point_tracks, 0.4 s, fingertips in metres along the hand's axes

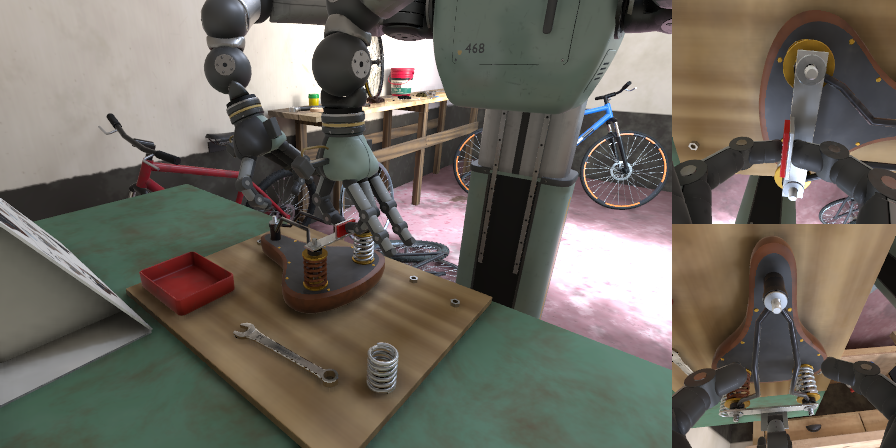R -96 -45 692, 36 91 18, 60 -38 70, 54, tips 0 -37 133, 23 102 129, 0 35 135, -23 100 131. L 16 11 589, 4 93 37, -71 -23 66, 2, tips 0 13 128, 23 -98 134, 0 -7 130, -23 -96 135. Base. Camera 368, 0 -92 -40
0: (254.3, 133.8, 0.670)
1: (266.2, 205.3, 0.666)
2: (295.4, 191.3, 0.718)
3 thumb: (0.000, -0.037, 0.133)
4 index: (0.023, 0.102, 0.129)
5 middle: (0.000, 0.035, 0.135)
6 ring: (-0.023, 0.100, 0.131)
10: (343.3, 151.3, 0.545)
11: (340.7, 228.3, 0.596)
12: (351.1, 231.8, 0.582)
13 thumb: (0.000, 0.013, 0.128)
14 index: (0.023, -0.098, 0.134)
15 middle: (0.000, -0.007, 0.130)
16 ring: (-0.023, -0.096, 0.135)
base: (0.000, 0.000, 0.000)

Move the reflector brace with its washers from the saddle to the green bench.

0: (254.3, 133.8, 0.670)
1: (266.3, 205.2, 0.666)
2: (295.4, 191.2, 0.718)
5 middle: (0.000, 0.036, 0.136)
6 ring: (-0.023, 0.103, 0.128)
10: (343.2, 138.8, 0.538)
11: (341.1, 217.8, 0.589)
12: (350.7, 220.9, 0.576)
13 thumb: (0.000, 0.003, 0.123)
14 index: (0.023, -0.089, 0.140)
15 middle: (0.000, 0.006, 0.122)
16 ring: (-0.023, -0.087, 0.141)
